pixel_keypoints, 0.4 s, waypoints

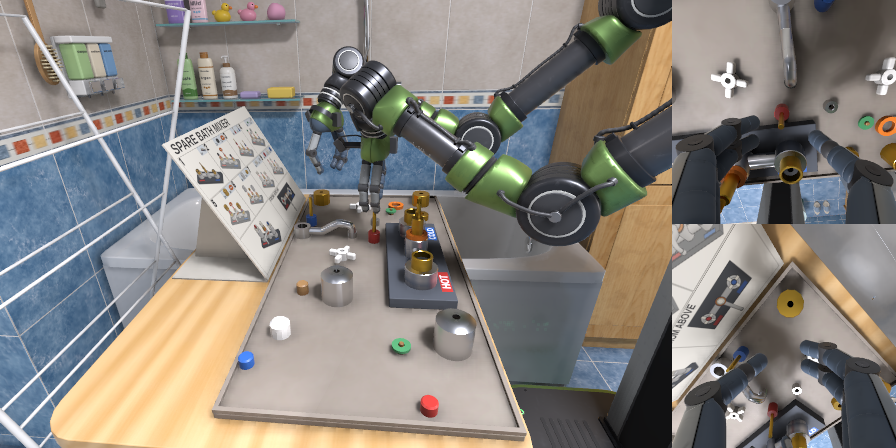R -19 -148 952, 3 90 43, 75 -30 59, 35, tips 0 -27 145, 12 26 147, -12 26 147. L 82 -53 797, 2 90 43, 31 -41 85, 53, tips 0 36 146, 12 -34 146, -12 -34 147. Base. Camera 406, -3 -90 -43

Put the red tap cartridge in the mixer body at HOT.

R490339499482415497501407502t500500500i500500500m500500500 L539410526540482515535498533t500492500i500508500m500508500 B500501500
